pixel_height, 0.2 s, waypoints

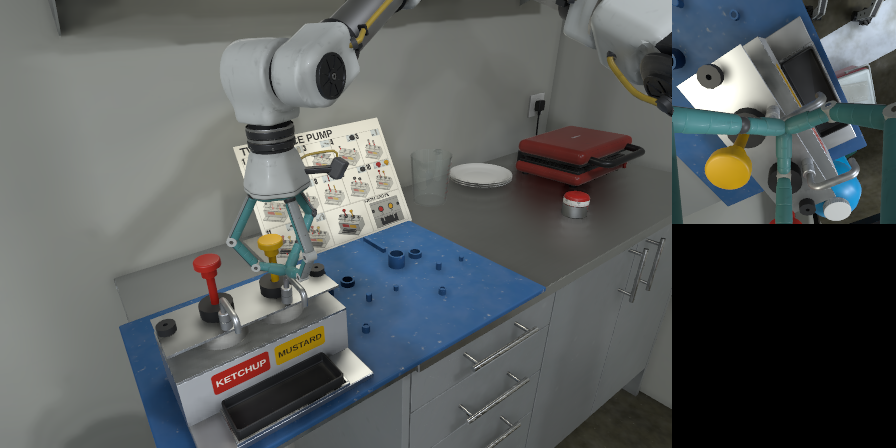R -86 347 529, 1 100 0, -45 0 -89, 0, tips 0 -5 168, 6 3 169, -5 3 169. Base. Camera 525, -2 43 90, 100 6 0

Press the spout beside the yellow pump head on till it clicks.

R290287172500500500500t500504497i497498497m503498496 B500500501
